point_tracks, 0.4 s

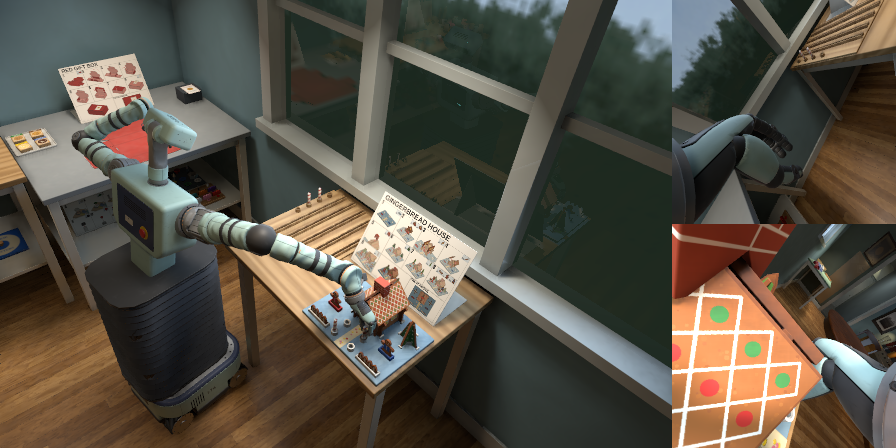R 92 340 1531, -9 77 63, 64 52 -56, 4, tips 13 32 105, 18 48 105, 3 48 106. L -690 -336 2038, -6 77 64, -94 18 -30, 22, tips 12 -22 105, 18 -57 105, 4 -57 105. Base. Camera 1297, 5 -77 -64
0: (368.7, 303.9, 1.455)
1: (361.3, 326.5, 1.537)
2: (366.4, 331.4, 1.524)
3: (0.013, 0.032, 0.105)
4: (0.018, 0.048, 0.105)
5: (0.003, 0.048, 0.106)
10: (168.8, 118.7, 1.962)
11: (168.3, 144.9, 2.032)
12: (178.5, 143.6, 2.045)
13: (0.012, -0.022, 0.105)
14: (0.018, -0.057, 0.105)
15: (0.004, -0.057, 0.105)
base: (0.000, 0.000, 0.000)

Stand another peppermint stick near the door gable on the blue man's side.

0: (368.9, 302.8, 1.452)
1: (361.0, 325.0, 1.535)
2: (367.1, 330.8, 1.519)
3: (0.012, 0.029, 0.105)
4: (0.018, 0.051, 0.105)
5: (0.003, 0.051, 0.106)
10: (168.8, 118.7, 1.962)
11: (168.4, 144.9, 2.032)
12: (178.5, 143.6, 2.044)
13: (0.013, -0.022, 0.104)
